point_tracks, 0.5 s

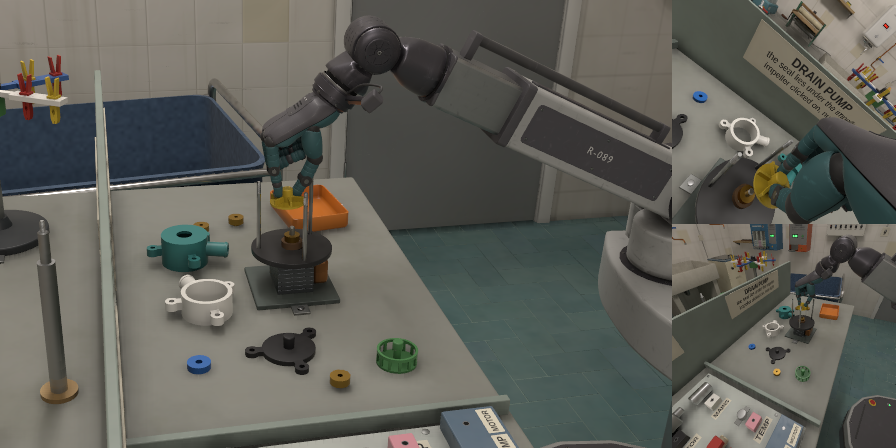R -66 -50 1321, -4 91 42, -98 4 -18, 0, tips 14 38 122, 16 63 122, 7 32 69, -8 28 63, -17 31 55. Base. Camera 667, 4 -91 -42
0: (290.0, 105.5, 1.271)
1: (295.2, 187.2, 1.323)
2: (281.1, 187.7, 1.319)
3: (0.014, 0.038, 0.122)
4: (0.016, 0.063, 0.122)
5: (0.007, 0.032, 0.069)
6: (-0.008, 0.028, 0.063)
7: (-0.017, 0.031, 0.055)
base: (0.000, 0.000, 0.000)

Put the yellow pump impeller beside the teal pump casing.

0: (259.3, 75.0, 1.334)
1: (265.7, 154.4, 1.385)
2: (252.1, 154.1, 1.384)
3: (0.017, 0.048, 0.118)
4: (0.018, 0.053, 0.120)
5: (0.007, 0.032, 0.070)
6: (-0.008, 0.029, 0.063)
7: (-0.016, 0.031, 0.057)
